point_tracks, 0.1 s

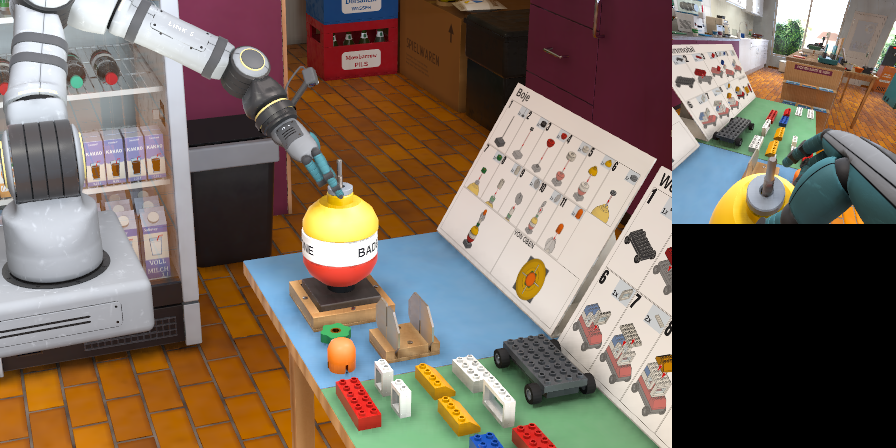R -4 -62 1642, 57 71 41, 16 39 -91, 45, tips 13 0 105, 13 78 106, 6 36 62. Base. Camera 805, -1 -92 -40
0: (285.3, 121.5, 1.593)
1: (329.2, 173.8, 1.672)
2: (336.0, 189.4, 1.613)
3: (0.013, 0.000, 0.105)
4: (0.013, 0.078, 0.106)
5: (0.006, 0.036, 0.062)
base: (0.000, 0.000, 0.000)

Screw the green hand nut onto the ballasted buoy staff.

0: (277.5, 111.8, 1.564)
1: (316.6, 165.6, 1.648)
2: (329.4, 178.6, 1.595)
3: (0.013, 0.004, 0.105)
4: (0.013, 0.076, 0.105)
5: (0.006, 0.037, 0.061)
